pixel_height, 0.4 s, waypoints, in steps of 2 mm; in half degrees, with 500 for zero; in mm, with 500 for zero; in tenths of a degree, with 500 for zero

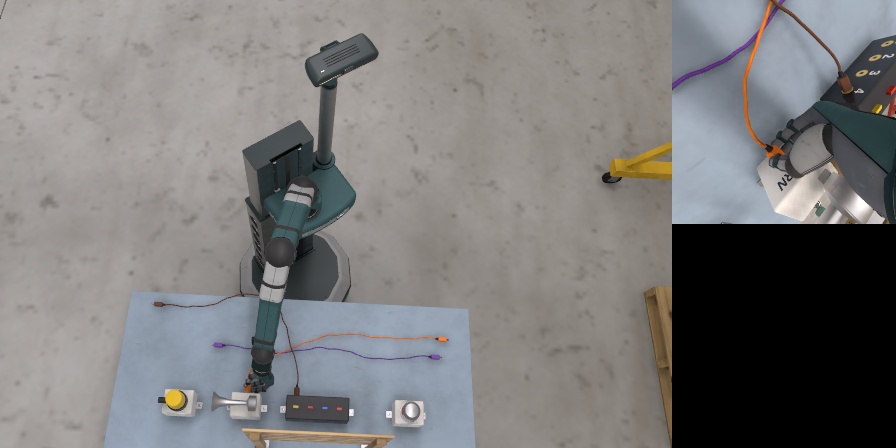R -182 2227 358, -66 69 -29, 75 62 -24, 10, tips 14 31 124, 23 54 125, 5 57 125. Base. Camera 3116, 5 91 41, 100 -5 0

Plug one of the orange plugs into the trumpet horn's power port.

R249387446499500500490t504537483i496480490m500481489
